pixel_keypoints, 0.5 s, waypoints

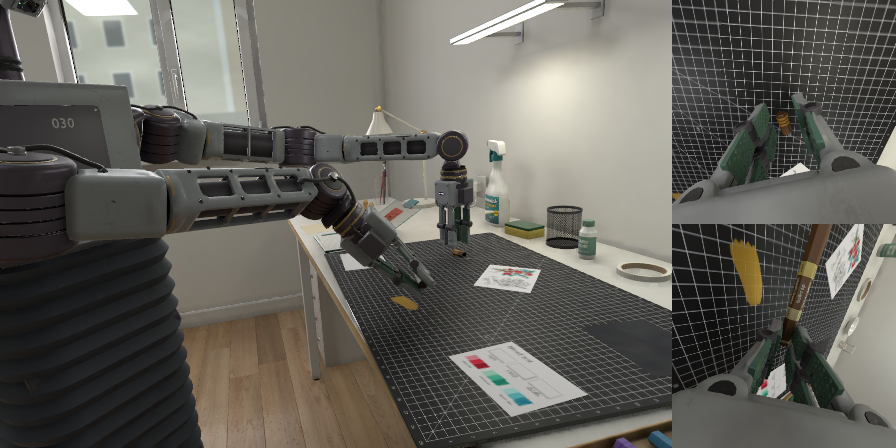R 142 97 728, 74 66 13, 67 -71 -21, 16. L 304 32 1060, 8 97 23, 87 -18 46, 32. Camera 346, -8 -97 -22

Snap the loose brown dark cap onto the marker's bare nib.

R530515500575586498584575502 L617464496624530495611535498
